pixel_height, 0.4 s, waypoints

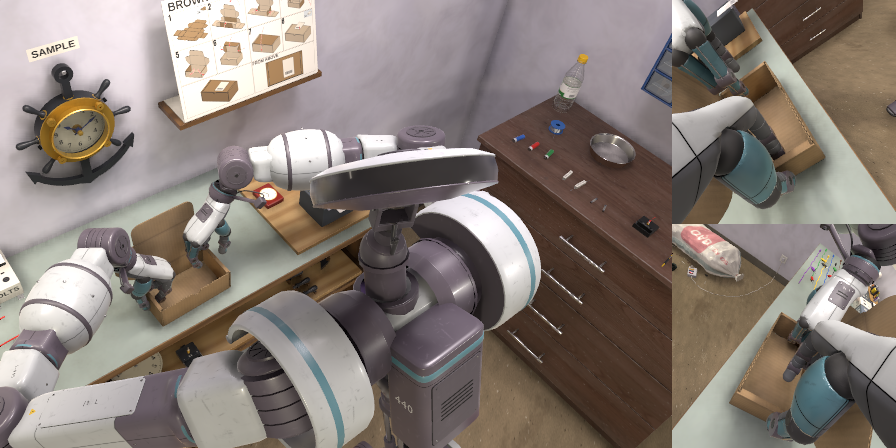R -180 1279 1021, 8 100 4, -76 9 -65, 30, tips 21 23 153, 21 94 155, 8 54 93. L -310 1332 907, -15 98 -13, -74 -20 -64, 0, tips 23 -46 151, 25 -70 154, 9 -56 78. Base. Camera 1367, 8 74 67, 99 -11 0

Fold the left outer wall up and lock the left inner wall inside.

R207268036502497501499t500500500i499499500m500500500 L150302032499500500500t502482493i503517493m500500501 B500500500
